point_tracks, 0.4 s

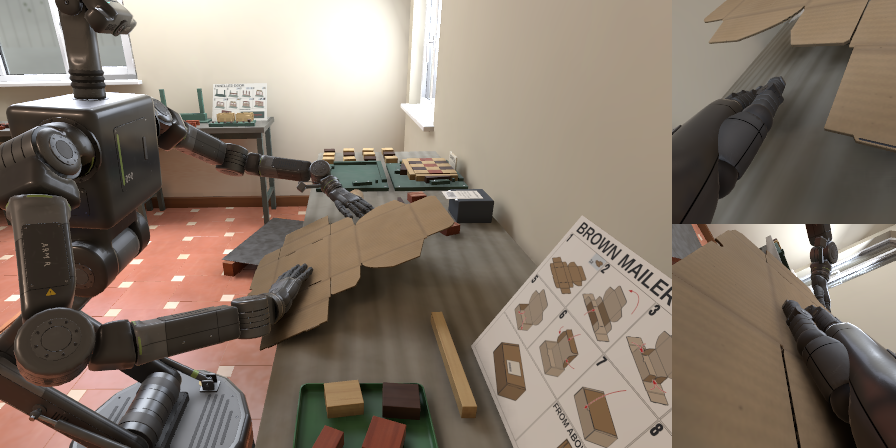R -85 202 995, 49 53 69, -9 -76 65, 30, tips 56 104 74, 27 144 96, 4 154 102, -18 145 97, -40 121 88. L 52 16 1330, 26 96 10, -60 8 79, 28, tips 56 -104 74, 26 -141 100, 5 -153 102, -18 -144 97, -39 -121 88. Base. Camera 1304, -2 -92 -39
0: (268.1, 287.2, 0.912)
1: (299.3, 318.4, 0.979)
2: (298.5, 299.6, 1.011)
3: (0.056, 0.104, 0.074)
4: (0.027, 0.144, 0.096)
5: (0.004, 0.154, 0.102)
6: (-0.018, 0.145, 0.097)
7: (-0.040, 0.121, 0.088)
10: (341.5, 191.1, 1.317)
11: (346.6, 228.5, 1.349)
12: (356.4, 227.5, 1.310)
13: (0.056, -0.104, 0.074)
14: (0.026, -0.141, 0.100)
15: (0.005, -0.153, 0.102)
16: (-0.018, -0.144, 0.097)
17: (-0.039, -0.121, 0.088)
base: (0.000, 0.000, 0.000)

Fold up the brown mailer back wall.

0: (267.8, 288.2, 0.914)
1: (300.4, 318.5, 0.979)
2: (299.4, 300.1, 1.011)
3: (0.053, 0.104, 0.075)
4: (0.027, 0.142, 0.098)
5: (0.004, 0.153, 0.102)
7: (-0.040, 0.123, 0.084)
10: (344.8, 195.3, 1.290)
11: (350.0, 233.7, 1.318)
12: (359.0, 232.8, 1.277)
14: (0.026, -0.143, 0.097)
17: (-0.040, -0.122, 0.086)
